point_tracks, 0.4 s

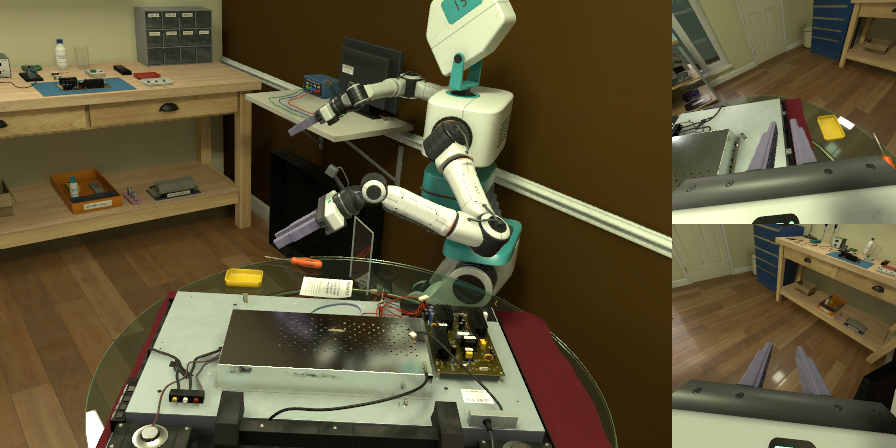R -142 -326 2170, -83 38 41, 26 -38 88, 44. L -133 37 1512, -86 47 22, 1 -42 91, 24. Base. Camera 888, 6 -91 -42
0: (322.2, 113.2, 2.121)
1: (290.9, 131.3, 2.142)
2: (296.9, 126.7, 2.199)
10: (322.1, 215.1, 1.485)
11: (280.6, 234.4, 1.532)
12: (279.0, 242.4, 1.492)
base: (0.000, 0.000, 0.000)

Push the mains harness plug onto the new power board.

0: (321.4, 113.6, 2.122)
1: (290.2, 131.9, 2.143)
2: (296.2, 127.3, 2.199)
10: (321.5, 215.1, 1.486)
11: (280.0, 234.8, 1.532)
12: (278.5, 242.8, 1.492)
base: (0.003, 0.000, 0.087)
